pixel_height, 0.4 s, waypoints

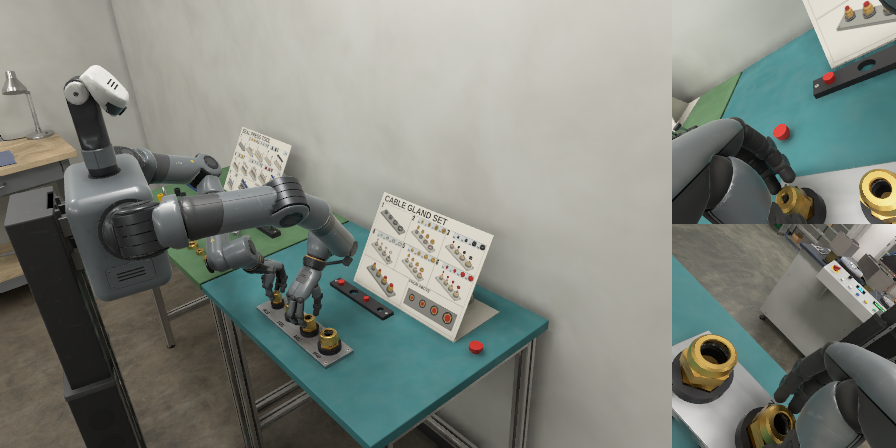R -157 894 1220, -1 100 0, -66 0 -75, 41, tips 17 18 124, 26 75 125, 6 75 125, -13 40 67. L -261 896 1356, 0 100 0, -42 0 -91, 29, tips 16 -24 124, 26 -70 125, 6 -69 124, -13 -40 66. Base. Camera 959, -4 45 89, 100 9 0

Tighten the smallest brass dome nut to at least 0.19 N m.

R307316063500503500477t500506500i500495500m500493500r500500500 L275291062500502500488t500496500i499508500m500507500r500500500 B500500500
